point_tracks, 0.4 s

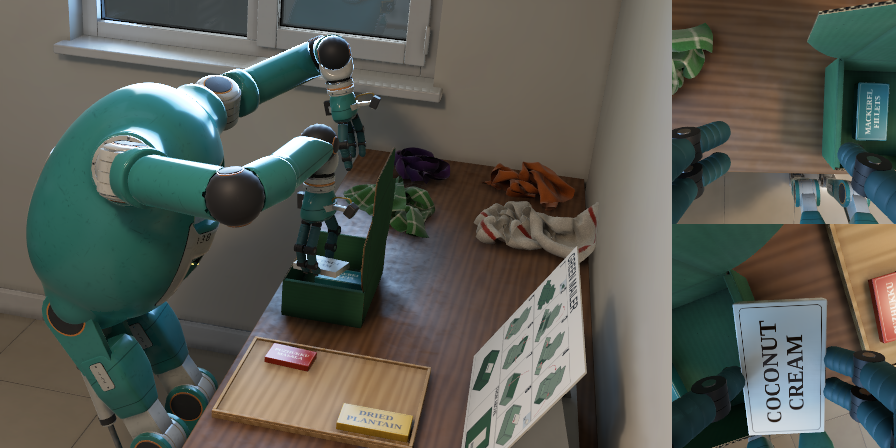R -30 71 1826, 1 94 35, -50 31 -81, 50, tips 0 -34 145, 12 33 146, -12 33 146. L 37 -150 2106, 18 92 34, -24 38 -90, 72, tips 0 45 146, 12 -43 147, -12 -44 146. Base. Camera 1787, 7 -91 -41
0: (318.5, 200.9, 1.783)
1: (328.3, 253.5, 1.854)
2: (309.9, 265.8, 1.797)
3: (0.000, -0.034, 0.145)
4: (0.012, 0.033, 0.146)
5: (-0.012, 0.033, 0.146)
10: (342.4, 103.7, 2.065)
11: (347.1, 162.3, 2.065)
12: (356.2, 149.4, 2.147)
13: (0.000, 0.045, 0.146)
14: (0.012, -0.043, 0.147)
15: (-0.012, -0.044, 0.146)
base: (0.000, 0.000, 0.000)

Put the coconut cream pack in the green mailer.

0: (331.8, 187.6, 1.868)
1: (336.2, 237.9, 1.938)
2: (330.0, 248.6, 1.889)
3: (0.000, -0.020, 0.142)
4: (0.012, 0.022, 0.144)
5: (-0.012, 0.022, 0.144)
10: (342.3, 103.8, 2.065)
11: (347.0, 162.4, 2.065)
12: (356.1, 149.5, 2.147)
14: (0.012, -0.044, 0.146)
